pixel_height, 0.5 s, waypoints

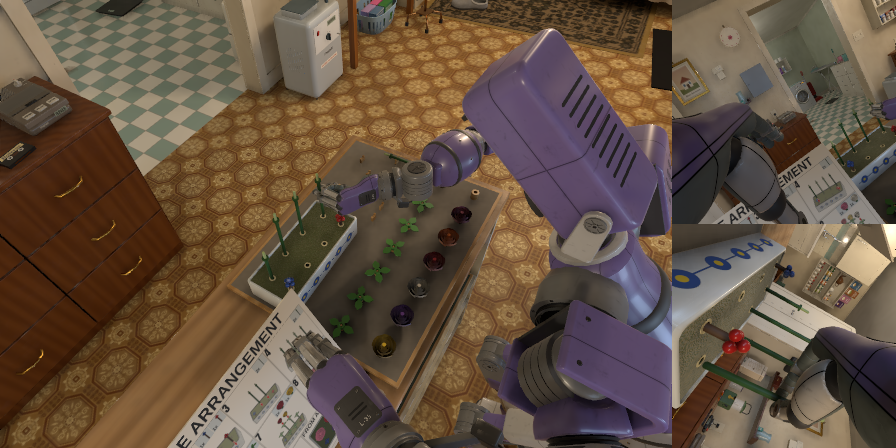R -87 745 687, -84 12 53, -54 -4 -84, 0, tips 15 37 125, 16 54 126, 6 44 69, -10 41 61. L -35 557 191, -23 88 42, 60 47 -65, 96, tips 15 12 123, 21 -106 124, 4 -106 125, -13 -107 122. Base. Camera 909, -5 78 62, 100 7 0

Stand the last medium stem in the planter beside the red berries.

R319192157501500499500t500506498i501495499m500500500r500500501 L337377352
